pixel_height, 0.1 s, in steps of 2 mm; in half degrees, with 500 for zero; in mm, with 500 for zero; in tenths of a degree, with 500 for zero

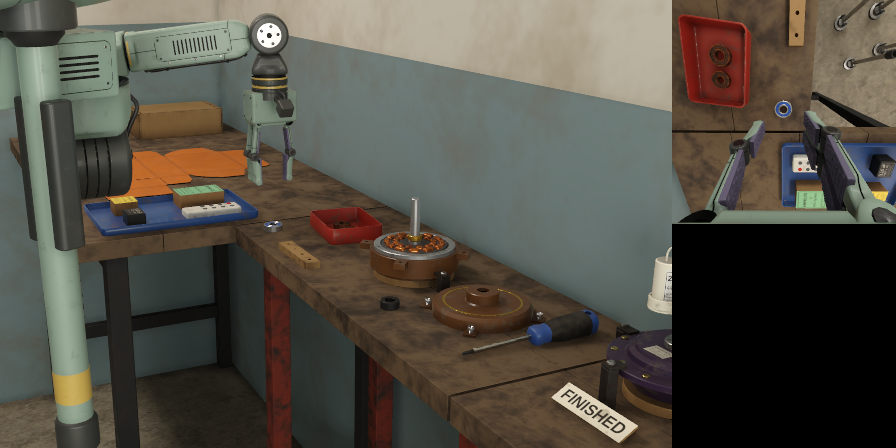R -117 372 1591, 0 100 0, -91 0 -42, 49. Base. Camera 1282, 0 28 96, 100 0 0

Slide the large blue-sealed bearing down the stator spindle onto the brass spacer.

R271184442500500500500
